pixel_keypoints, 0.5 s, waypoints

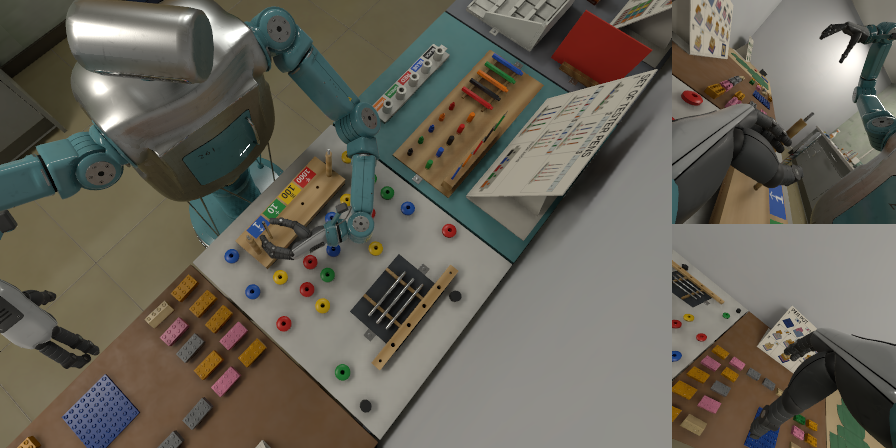R -420 158 644, -1 30 95, 68 70 -22, 96, tips 15 -12 123, 21 106 124, 4 106 125. L -161 17 998, -91 -40 13, 42 -86 27, 32, tips 15 -23 125, 21 -70 125, 4 -70 125. Base. Camera 1882, 1 -31 -95

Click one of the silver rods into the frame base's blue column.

R177638500 L478539500438499498431519502t500490500i500507500m500509500
